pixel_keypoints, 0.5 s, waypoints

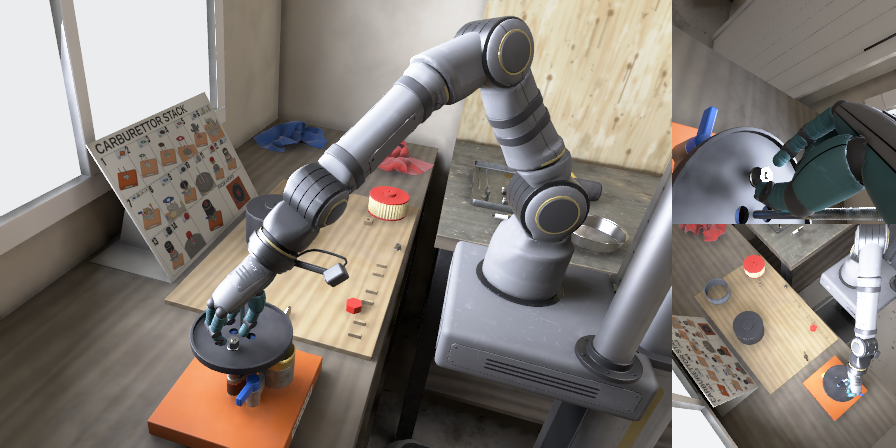R -135 145 639, -19 78 60, -78 25 -57, 10, tips 13 24 105, 13 55 105, 5 37 62. Base. Camera 1430, 9 -87 -49

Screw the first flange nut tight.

R403575509408663510385678506t500501500i500500500m500500500 B500500500
